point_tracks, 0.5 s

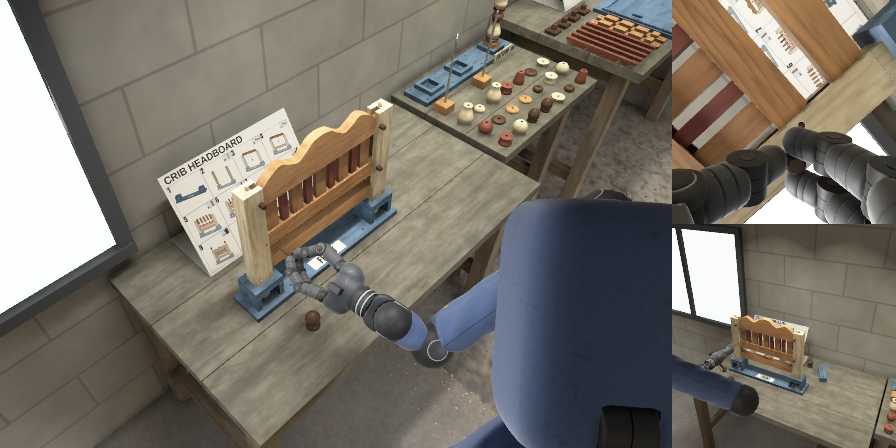R -82 77 1217, -74 -44 51, -44 89 13, 0, tips 0 -9 177, 15 8 178, -15 12 178. Base. Camera 1889, 1 -68 -74
0: (338.3, 284.2, 1.156)
1: (300.2, 253.5, 1.216)
2: (296.3, 261.4, 1.218)
3: (0.000, -0.009, 0.177)
4: (0.015, 0.008, 0.178)
5: (-0.015, 0.012, 0.178)
base: (0.000, 0.000, 0.000)

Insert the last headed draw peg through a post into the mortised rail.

0: (329.1, 290.9, 1.174)
1: (292.0, 258.8, 1.230)
2: (288.1, 266.5, 1.233)
3: (0.000, -0.006, 0.175)
4: (0.015, 0.007, 0.178)
5: (-0.015, 0.010, 0.177)
